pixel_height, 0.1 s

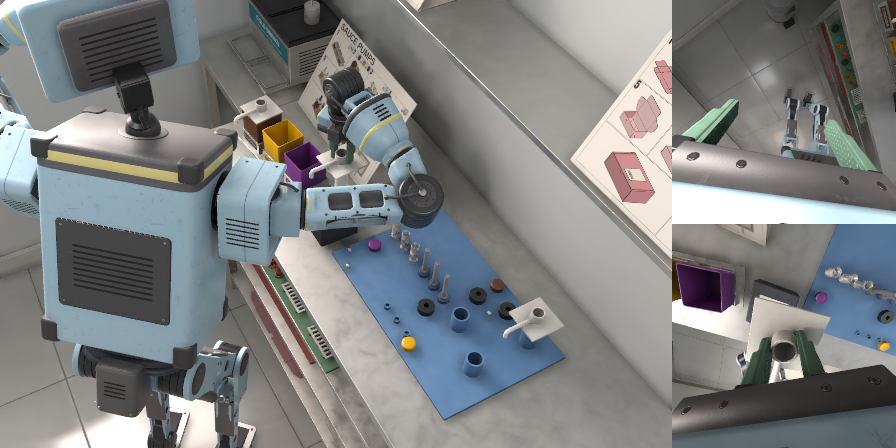R 31 1305 1334, 0 100 -1, 87 -1 -50, 31. L -561 1171 1469, 0 100 0, 97 0 -22, 110. Base. Camera 1578, 1 76 65, 100 -1 0

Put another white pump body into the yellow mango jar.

R328140277501499501469 L093072408 B500500500
